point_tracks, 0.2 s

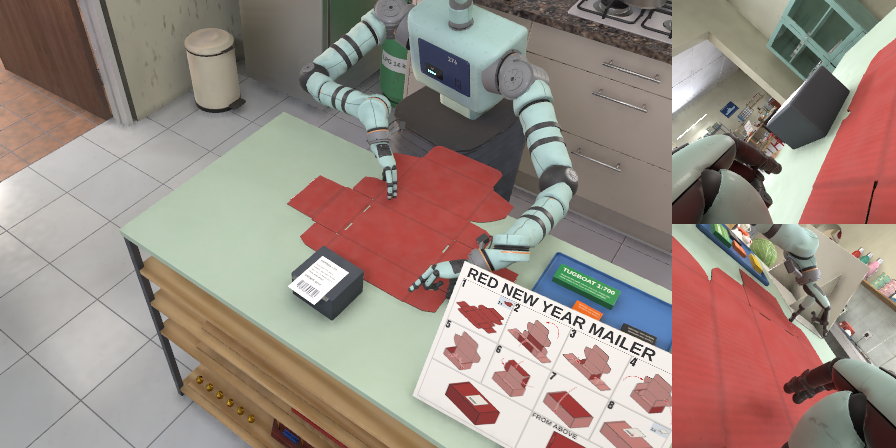R 138 -100 1619, 3 85 53, 18 51 -84, 81, tips 16 -8 104, 18 89 104, 3 90 105. L 208 150 1358, -44 70 56, 87 17 47, 62, tips 7 13 102, 13 -88 104, 5 -37 63. Base. Camera 1102, 1 -70 -71
0: (387.5, 143.7, 1.556)
1: (382.2, 176.7, 1.662)
2: (391.9, 194.2, 1.577)
3: (0.016, -0.008, 0.104)
4: (0.018, 0.089, 0.104)
5: (0.003, 0.090, 0.105)
10: (458.2, 253.8, 1.291)
11: (443.0, 292.5, 1.377)
12: (413.5, 288.0, 1.339)
13: (0.007, 0.013, 0.102)
14: (0.013, -0.088, 0.104)
15: (0.005, -0.037, 0.063)
base: (0.000, 0.000, 0.000)

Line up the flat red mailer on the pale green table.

0: (373.3, 138.9, 1.575)
1: (369.6, 171.8, 1.681)
2: (377.4, 189.0, 1.596)
3: (0.015, -0.008, 0.104)
10: (439.9, 247.6, 1.311)
11: (423.7, 284.9, 1.397)
12: (397.9, 279.7, 1.366)
13: (0.018, 0.012, 0.103)
14: (0.014, -0.089, 0.104)
15: (0.005, -0.036, 0.062)
